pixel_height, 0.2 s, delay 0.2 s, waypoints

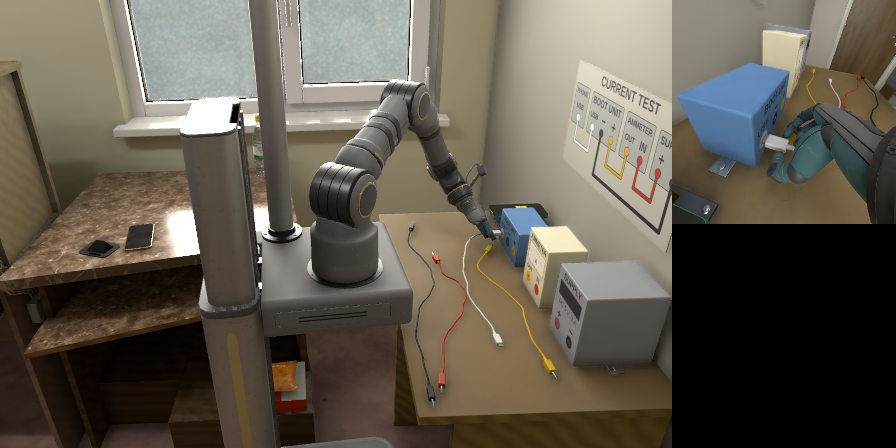R 373 668 1179, 60 80 -4, -6 -1 -100, 13, tips 12 21 90, 15 57 92, 5 37 55. Base. Camera 693, -1 47 88, 100 3 0

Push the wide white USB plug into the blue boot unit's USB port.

R487235025501490491499t502501500i500501500m500499507 B500500500
